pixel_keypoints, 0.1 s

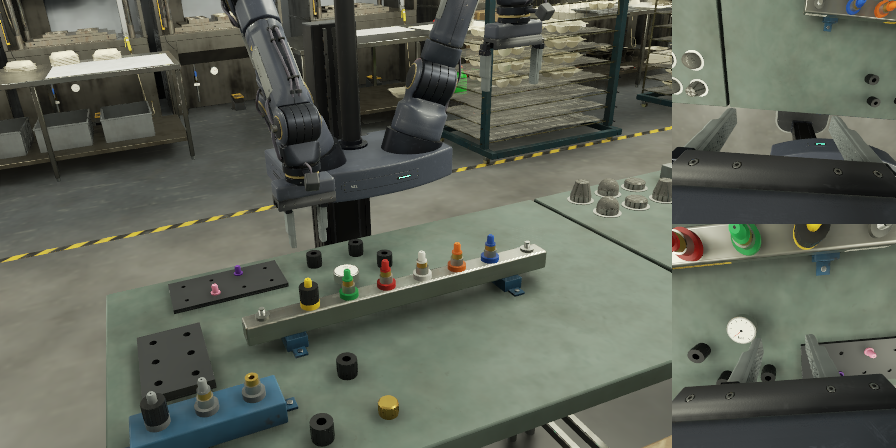R -55 26 1105, 6 91 41, -94 19 -29, 50. L 371 -303 1216, 7 91 42, -94 20 -29, 110. Base. Camera 1437, -7 -91 -41

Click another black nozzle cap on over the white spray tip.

R467428549488505547456516548 L675198500
